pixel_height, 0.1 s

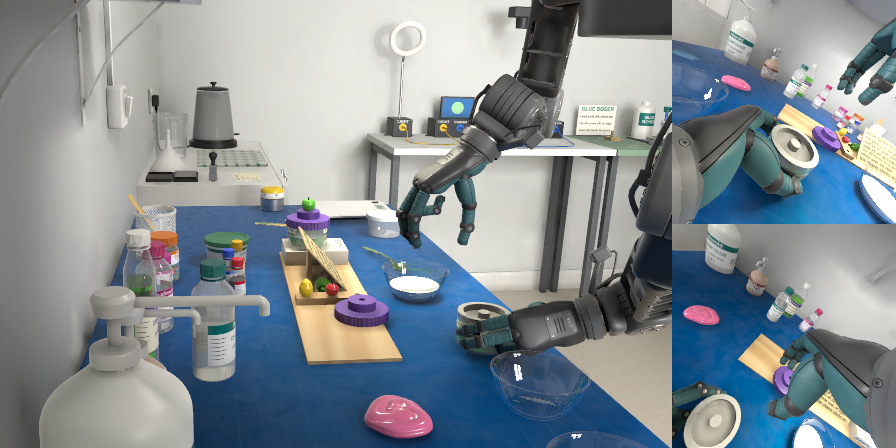R 164 275 998, 0 100 1, -98 0 -21, 60, tips 15 9 124, 23 84 125, 7 84 125, -10 40 66. L 238 408 965, -59 46 67, 75 2 66, 71, tips 15 -6 124, 24 -91 125, 6 -91 125, -10 -43 56. Base. Camera 433, 1 25 97, 100 -3 0

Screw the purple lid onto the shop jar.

R418232160500469500499t500500500i500500500m500500500r500500500 L484329025500500500485t502466495i499518500m499516498r500500500
